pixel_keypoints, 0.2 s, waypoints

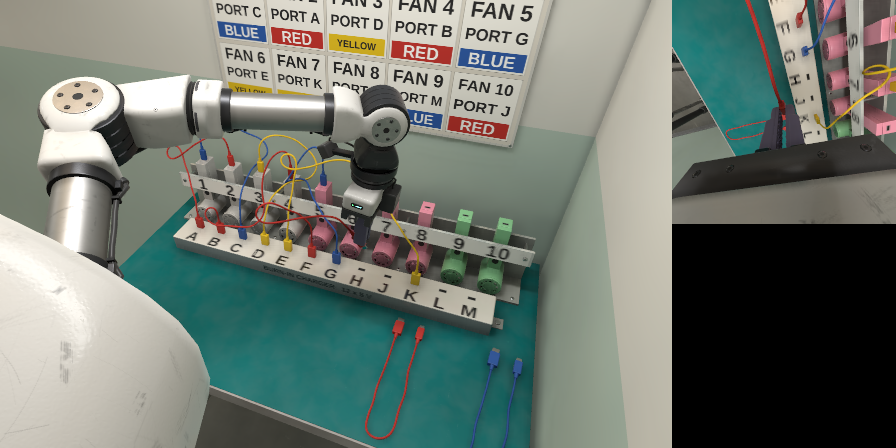R 44 18 754, -8 73 68, 40 -60 69, 7. Base. Camera 691, -1 -76 -65

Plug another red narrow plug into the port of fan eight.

R501448536504539526509529519 B500500500
